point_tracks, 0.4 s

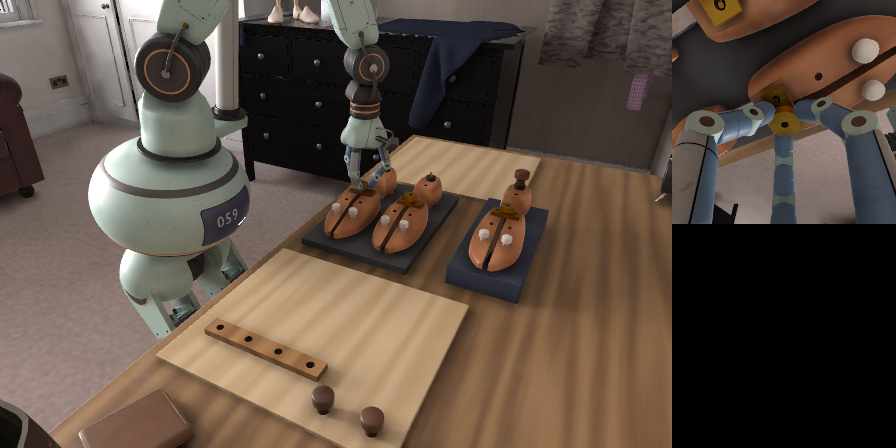R 58 -90 1062, 0 87 50, -100 4 -7, 21, tips 0 -17 146, 17 9 146, -17 10 146. Base. Camera 538, 0 -87 -49
0: (363.2, 128.2, 1.003)
1: (371.1, 181.1, 1.064)
2: (352.3, 181.9, 1.061)
3: (0.000, -0.017, 0.146)
4: (0.017, 0.009, 0.146)
5: (-0.017, 0.010, 0.146)
base: (0.000, 0.000, 0.000)

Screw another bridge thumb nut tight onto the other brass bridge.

0: (363.2, 128.3, 1.001)
1: (367.1, 182.8, 1.055)
2: (356.5, 180.3, 1.067)
3: (0.000, -0.010, 0.143)
4: (0.006, 0.004, 0.141)
5: (-0.007, 0.004, 0.142)
